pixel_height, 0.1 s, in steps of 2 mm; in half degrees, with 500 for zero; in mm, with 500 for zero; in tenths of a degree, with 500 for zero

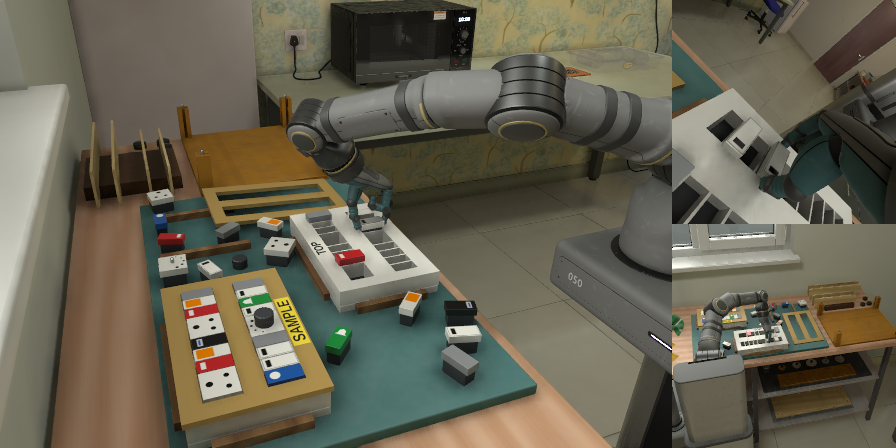R 59 450 875, 0 100 1, 94 -1 35, 23, tips 12 15 104, 14 63 105, 5 38 52. Base. Camera 1321, 0 46 89, 100 0 0

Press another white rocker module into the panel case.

R370224431500500499485t503527493i502473492m500500500
